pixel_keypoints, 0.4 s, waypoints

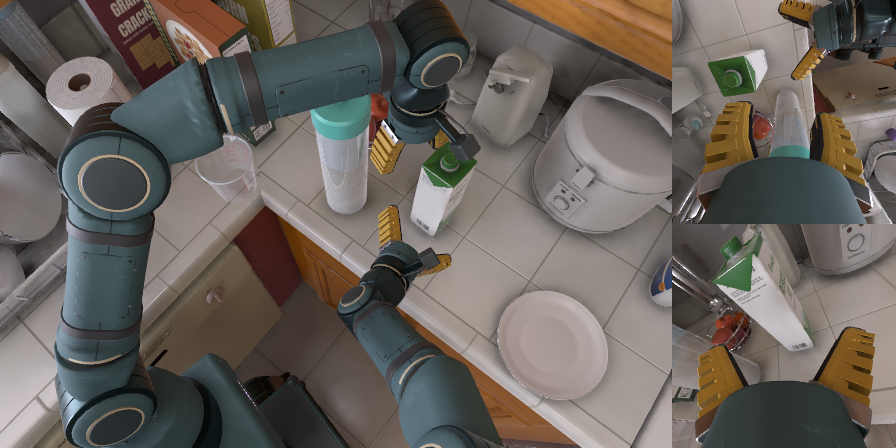R 146 17 805, 52 -60 61, 74 68 4, 87. L 106 -107 657, 5 41 91, -88 45 -16, 60. Camera 1845, -5 -40 -91

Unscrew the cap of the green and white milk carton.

R536570572554476552599531523 L615302562577385562625376543
